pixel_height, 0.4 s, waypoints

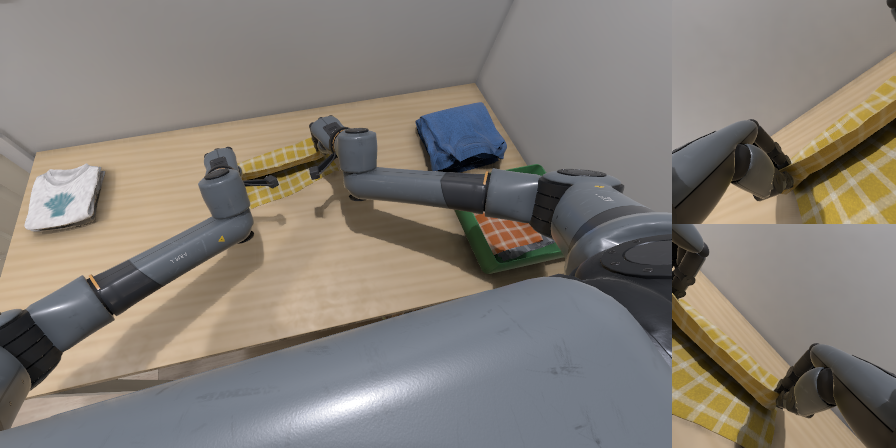R -36 607 528, -8 96 28, -44 -29 85, 0, tips 15 44 123, 24 51 125, 6 51 126, -13 47 121. L -250 616 450, -13 96 26, 39 29 -88, 0, tips 14 -39 124, 24 -50 125, 6 -50 125, -13 -47 121. Base. Camera 667, 0 89 46, 100 0 0

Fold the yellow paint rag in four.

R321148058500500500501t506528487i498483493m500489494r500500500 L233176049500500500500t506471487i499517492m500510495r499500500 B500500500
